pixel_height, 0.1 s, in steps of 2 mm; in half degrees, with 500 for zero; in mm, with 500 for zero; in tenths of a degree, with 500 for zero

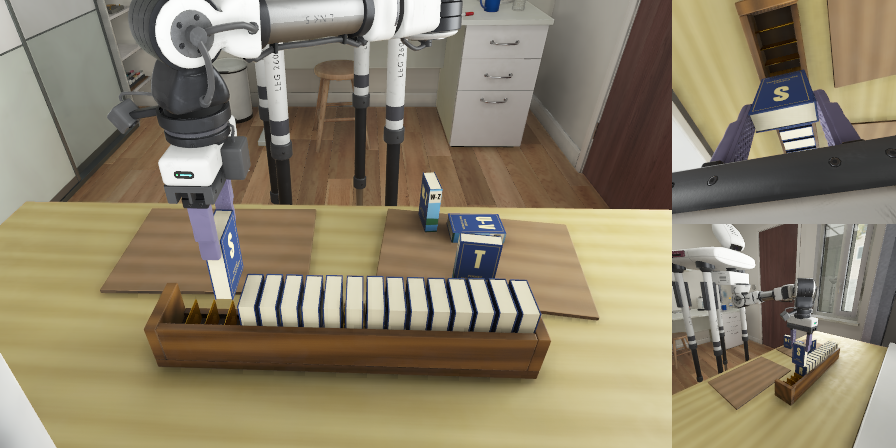R -143 316 425, -1 100 0, 5 0 100, 60. Base. Camera 1259, -1 59 81, 100 2 0

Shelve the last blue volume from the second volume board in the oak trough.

R218229471499500500493 B500500500
